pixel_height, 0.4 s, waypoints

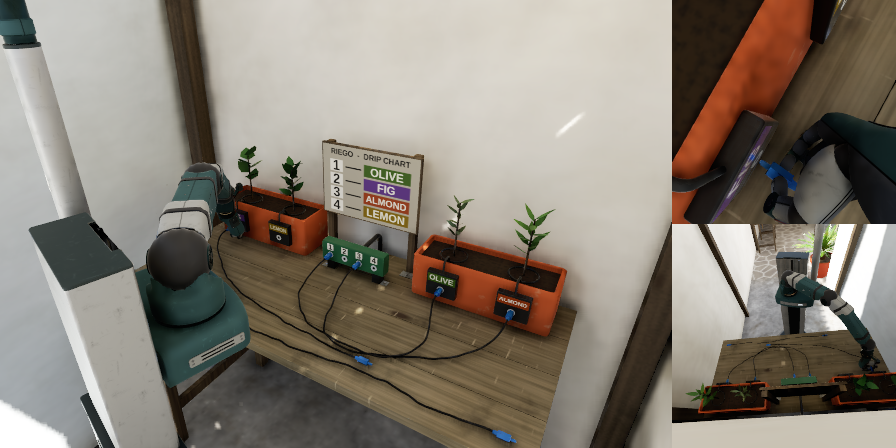R -406 795 1499, -46 54 70, 53 81 -27, 3, tips 18 33 107, 18 58 109, 7 46 62. Base. Camera 847, -1 46 89, 100 1 0

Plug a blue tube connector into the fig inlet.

R230227052500500500497t501510495i502489494m500499501 B500500500
